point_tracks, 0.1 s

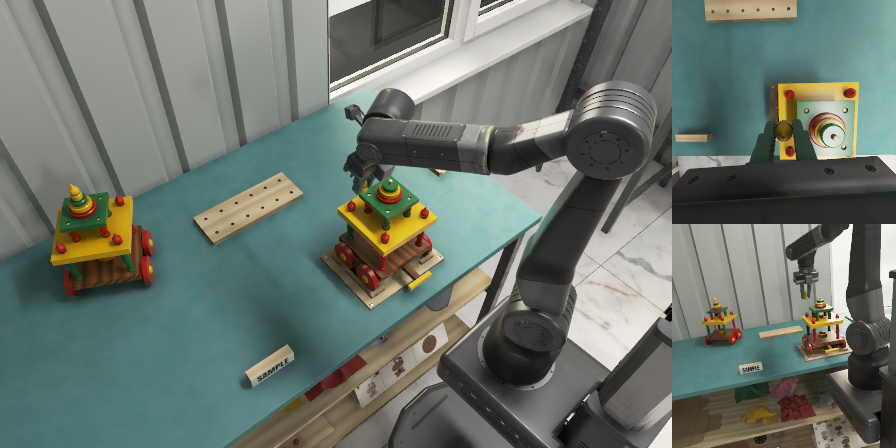R 57 -84 1162, -17 49 86, 75 -50 44, 21. Base. Camera 1131, 0 -65 -76
0: (375.1, 149.6, 1.059)
1: (354.6, 188.2, 1.153)
2: (368.6, 179.2, 1.171)
base: (0.000, 0.000, 0.000)

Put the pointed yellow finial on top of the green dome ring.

0: (396.8, 134.4, 1.055)
1: (376.5, 172.5, 1.152)
2: (387.4, 166.2, 1.165)
